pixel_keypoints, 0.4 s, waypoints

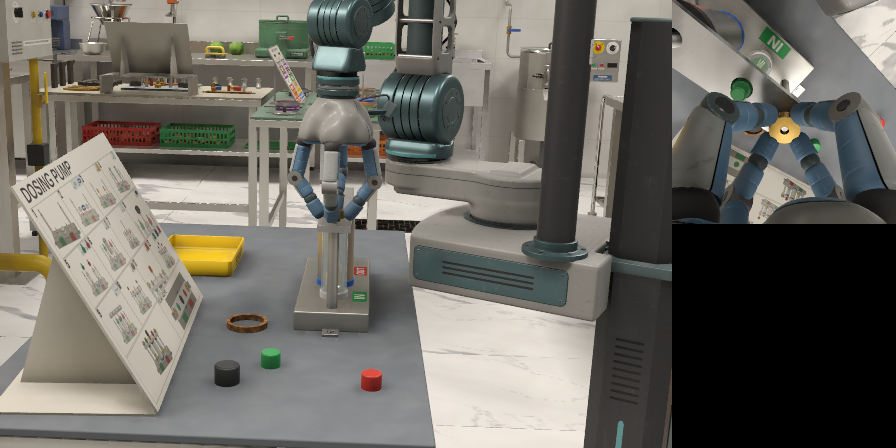R -3 -23 1285, -3 97 24, -12 23 -97, 24, tips 0 -21 156, 22 0 157, 0 22 157, -21 0 157. Base. Camera 463, 3 -97 -24

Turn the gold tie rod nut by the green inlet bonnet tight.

R499349500505473489488475510t500510496i483500492m500481491r517500492 B500500500
